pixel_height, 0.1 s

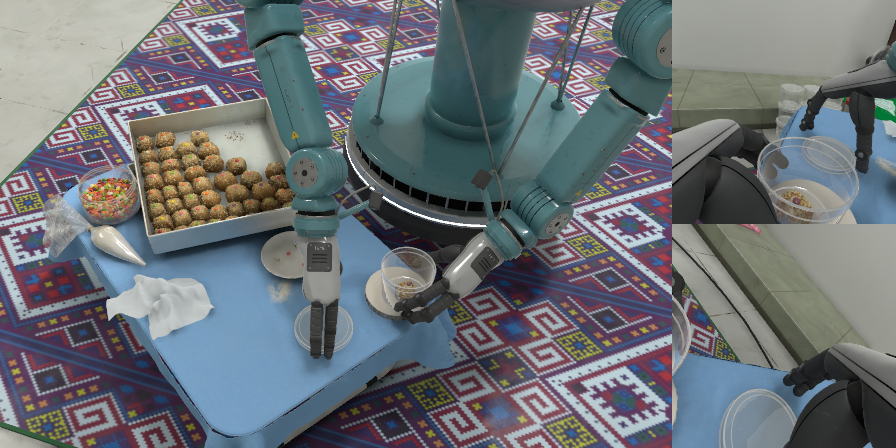R -3 825 604, 0 100 -2, -2 -2 -100, 96, tips 15 -10 123, 21 104 125, 4 104 126. L 129 813 659, -72 66 23, 31 1 95, 79, tips 15 0 124, 22 -94 125, 4 -94 125. Camera 851, 1 72 70, 100 -2 0

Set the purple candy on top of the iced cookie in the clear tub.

R324320020t500500500i500500500m500500500 L412285038502500504501t500500500i500500500m500500500
